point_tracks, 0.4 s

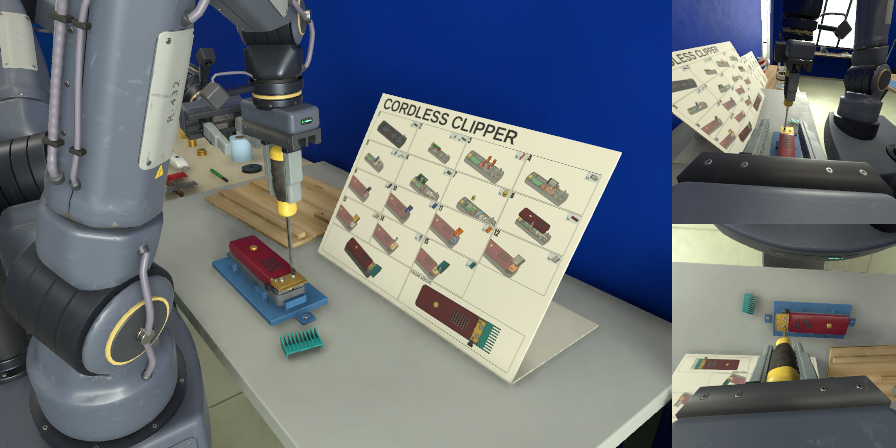R -71 -48 735, 3 90 44, -68 -31 67, 29. L -153 -130 853, 56 57 -60, -82 28 -50, 42. Base. Camera 469, -3 -90 -44
0: (276.9, 102.0, 0.681)
1: (295.0, 193.3, 0.718)
2: (273.3, 184.0, 0.751)
10: (208.1, 109.2, 0.925)
11: (221.6, 145.8, 0.837)
12: (256.5, 138.2, 0.868)
base: (0.000, 0.000, 0.000)

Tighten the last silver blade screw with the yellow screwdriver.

0: (276.6, 103.5, 0.685)
1: (284.1, 194.1, 0.724)
2: (282.9, 185.5, 0.752)
10: (208.3, 109.1, 0.925)
11: (221.9, 145.8, 0.838)
12: (256.7, 138.2, 0.869)
